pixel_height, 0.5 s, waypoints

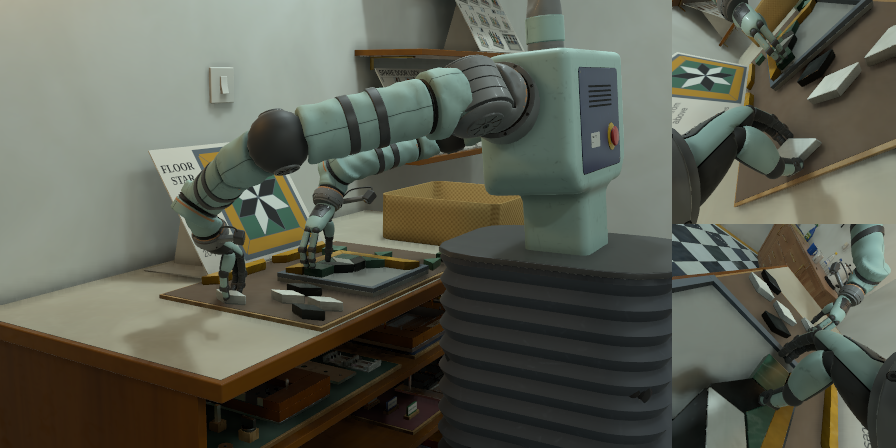R -35 371 1623, 0 100 0, -54 0 -84, 54, tips 12 6 105, 20 72 105, 6 72 106. L -194 393 1461, 0 100 0, -31 0 -95, 27, tips 13 -18 104, 20 -58 105, 6 -58 105. Base. Camera 423, 0 18 98, 100 0 0

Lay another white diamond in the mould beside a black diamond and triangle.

R333251063500500500501t500500500i500500500m500500500 L251272058500480501485t500492498i500503499m500505499 B500500500
